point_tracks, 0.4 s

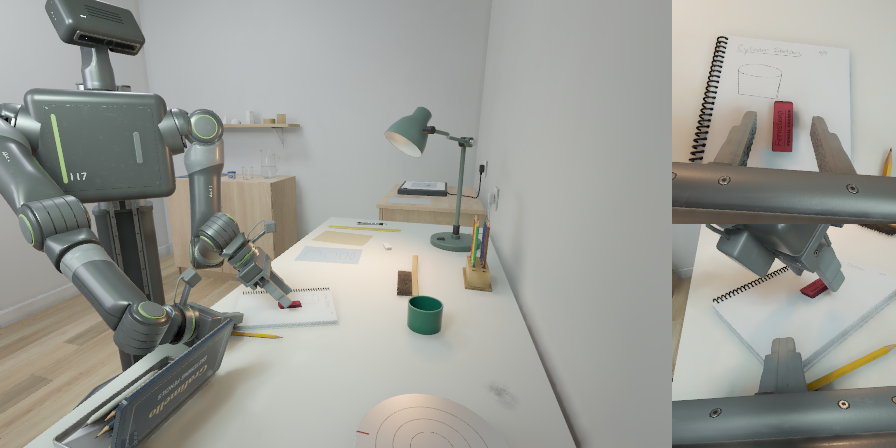R -213 200 747, 48 15 86, 85 13 -50, 0. L -117 165 813, 64 71 28, 14 26 -96, 50. Camera 406, 0 -97 -26
0: (187.7, 321.7, 0.643)
1: (232.0, 315.5, 0.752)
2: (238.7, 318.0, 0.742)
10: (247.9, 258.9, 0.779)
11: (284.6, 301.4, 0.780)
12: (284.7, 287.7, 0.847)

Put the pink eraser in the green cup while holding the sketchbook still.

0: (187.6, 323.0, 0.644)
1: (231.6, 317.2, 0.752)
2: (238.3, 319.8, 0.742)
10: (248.9, 264.0, 0.782)
11: (285.5, 306.3, 0.783)
12: (285.5, 292.3, 0.850)
